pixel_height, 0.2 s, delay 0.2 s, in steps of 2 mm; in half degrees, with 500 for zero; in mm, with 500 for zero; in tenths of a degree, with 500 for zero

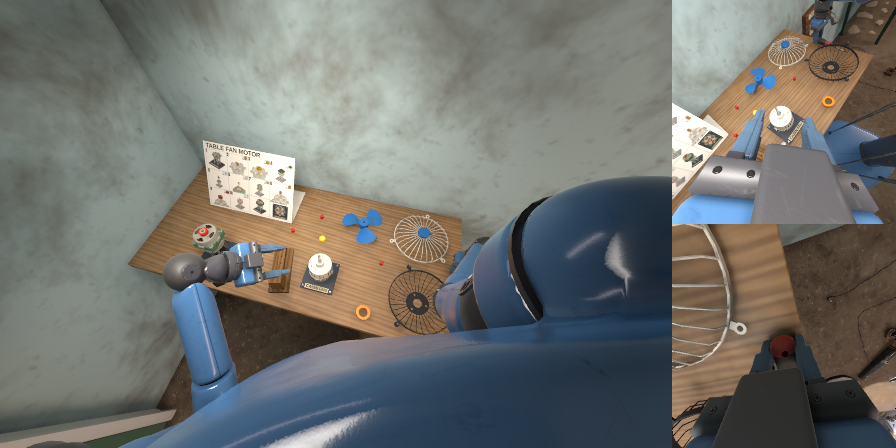R 490 934 368, 1 100 4, 94 1 -34, 32. L -145 596 265, 68 62 39, 24 31 -92, 54. Base. Camera 1752, 0 84 54, 100 0 0

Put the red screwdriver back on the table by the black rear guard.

R455280408500500500469 L280259578 B500500500
